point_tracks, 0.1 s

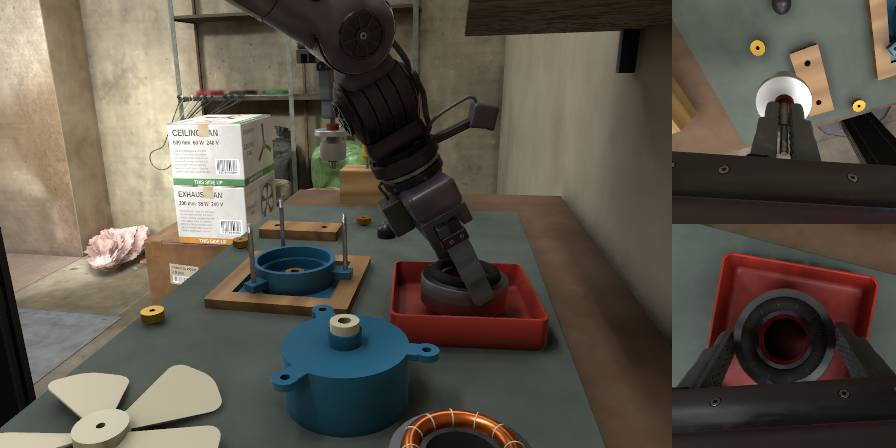R 136 52 578, 48 82 31, 13 28 -95, 90. L -6 -181 856, 3 96 28, -60 24 -76, 9. Base. Camera 1131, -3 -96 -29
0: (413.6, 176.5, 0.541)
1: (445.0, 253.8, 0.631)
2: (481.3, 291.8, 0.526)
10: (329.2, 29.7, 0.822)
11: (325.7, 110.2, 0.845)
12: (336.9, 108.7, 0.867)
base: (0.000, 0.000, 0.000)

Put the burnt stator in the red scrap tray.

0: (413.0, 181.1, 0.542)
1: (443.1, 255.1, 0.638)
2: (483.9, 299.1, 0.520)
10: (328.6, 28.8, 0.822)
11: (327.0, 109.1, 0.848)
12: (334.6, 108.1, 0.863)
